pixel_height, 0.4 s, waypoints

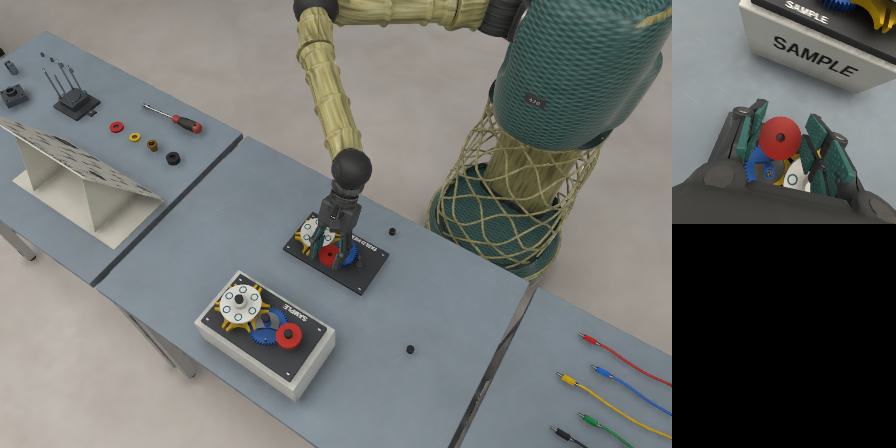R -22 1060 596, -23 88 -41, -87 0 49, 52. Camera 1173, 0 84 54, 100 0 0

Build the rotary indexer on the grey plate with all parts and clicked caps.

R358244120501487499491
